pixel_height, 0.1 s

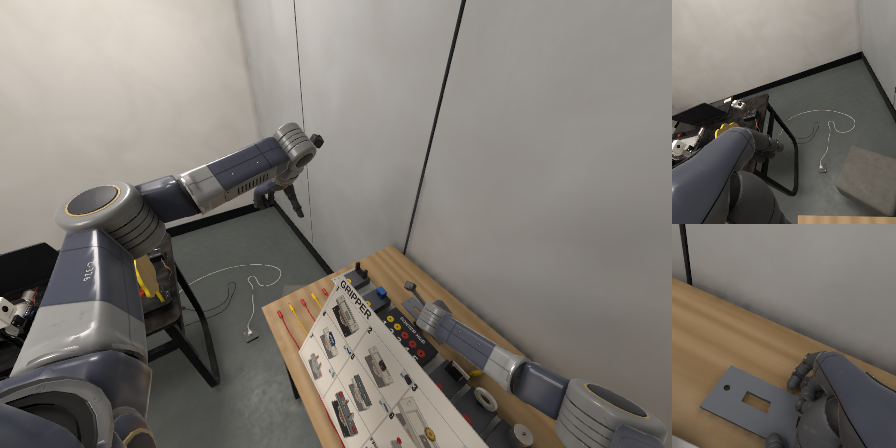R 300 748 463, -16 95 26, 85 0 52, 34, tips 16 14 112, 15 83 114, 6 44 74, -10 40 66, -22 39 60. L -144 372 563, 11 99 11, 83 -3 -56, 96, tips 15 12 123, 21 -106 124, 4 -106 125, -13 -107 122, -28 -104 102. Base. Camera 756, 0 61 79, 100 0 0

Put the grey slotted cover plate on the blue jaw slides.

R423317004500500500504t497496502i500500500m500500500r500500499l500500500 L283206384500500500500 B500500500
